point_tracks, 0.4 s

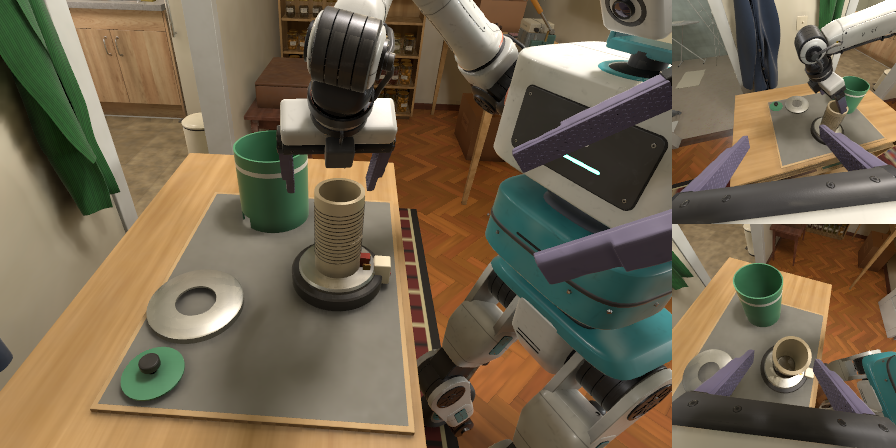R -7 -63 599, -6 35 93, 100 -4 8, 108. L 164 -18 319, -75 37 54, 21 -65 73, 128. Camera 1380, 2 -81 -59
0: (335.3, 135.9, 0.487)
1: (286.9, 181.8, 0.593)
2: (372.4, 179.5, 0.604)
10: (738.0, 124.4, 0.253)
11: (528.5, 152.1, 0.373)
12: (559.9, 267.8, 0.264)

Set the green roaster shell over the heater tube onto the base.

0: (283.4, 105.4, 0.481)
1: (250.8, 160.0, 0.582)
2: (309.6, 154.2, 0.600)
10: (737.2, 124.4, 0.253)
11: (528.0, 152.1, 0.373)
12: (559.4, 267.9, 0.264)
